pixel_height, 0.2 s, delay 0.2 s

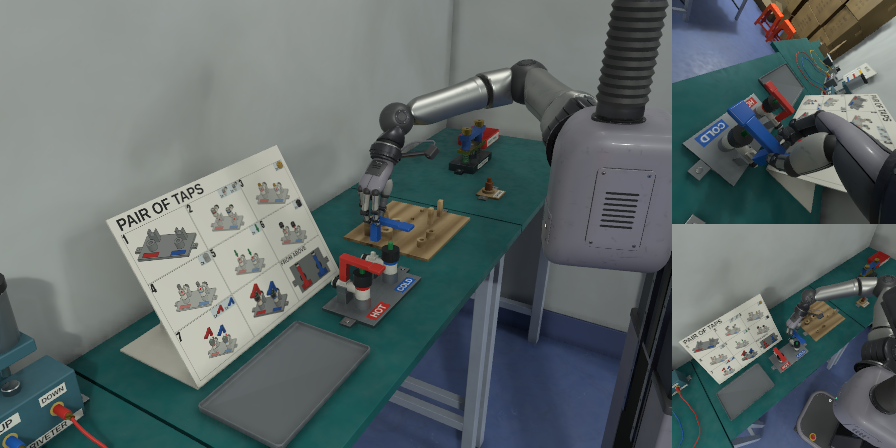R 71 502 1069, 0 100 1, -55 0 -84, 13, tips 13 27 104, 20 53 105, 4 53 105, -8 36 47. Base. Camera 639, -1 43 90, 100 3 0

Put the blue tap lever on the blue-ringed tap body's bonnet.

R374224127500500500488t502522491i498489496m500490496r500500500 B500500500
